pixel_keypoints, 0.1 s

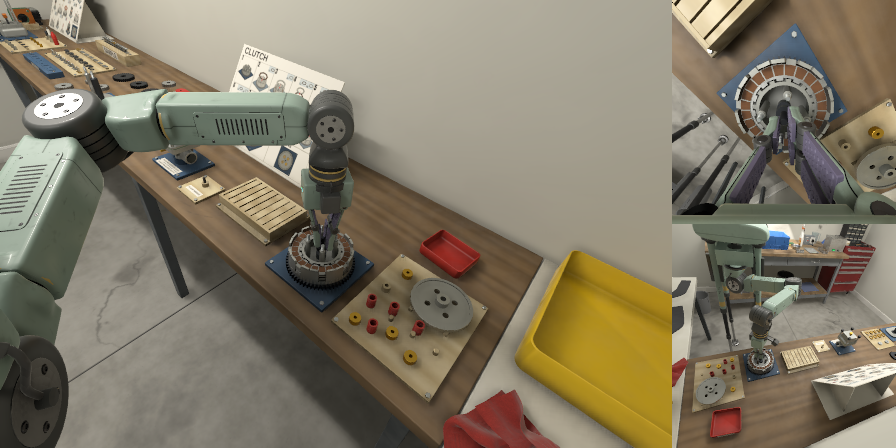R -26 27 652, -8 75 66, 98 -7 20, 9. Base. Camera 547, 8 -75 -66

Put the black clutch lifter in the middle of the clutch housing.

R490448506481522506491521504 B500500500
